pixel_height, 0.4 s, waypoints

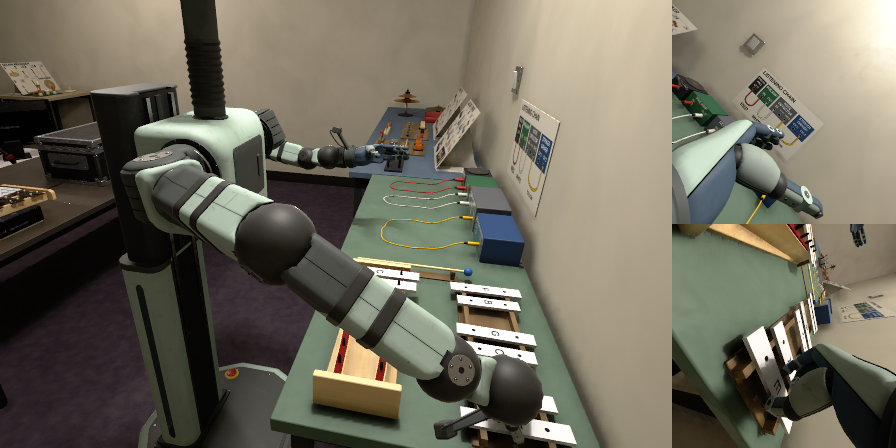R 270 499 394, 42 91 -6, 19 -2 98, 17, tips 12 19 105, 13 60 106, 5 37 62, -9 34 55. L 159 280 1060, 52 -15 -84, -84 4 -54, 81, tips 13 10 103, 18 -89 104, 3 -89 105, -11 -90 102. Base. Camera 528, 1 43 91, 100 -2 0

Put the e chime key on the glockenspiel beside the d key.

R515418037500500500483t501509498i501492498m500500497r500500497 L391152249 B500500500
